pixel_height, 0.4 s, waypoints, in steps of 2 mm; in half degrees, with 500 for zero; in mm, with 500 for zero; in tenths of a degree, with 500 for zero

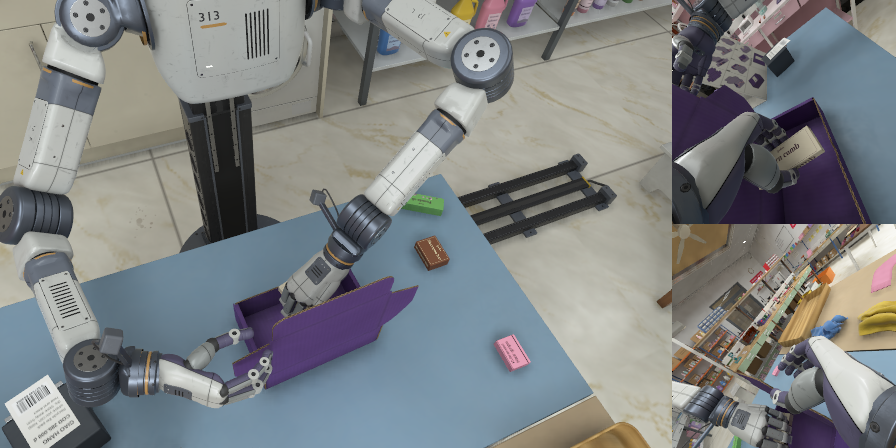R -53 760 306, 74 13 66, 66 5 -75, 30, tips 15 25 125, 21 69 125, 4 69 126, -13 69 121, -27 72 110. L 23 921 466, 0 100 0, 78 0 63, 40, tips 15 -19 125, 21 -74 125, 4 -74 125, -12 -73 122, -27 -71 109. Base. Camera 1856, 7 81 57, 100 -9 0

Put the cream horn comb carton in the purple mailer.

R255346548500500500501t500500500i500500500m500500500r500500500l500500500 L281313464500524500485t500482496i500510498m500505499r500502500l500500500 B500500500
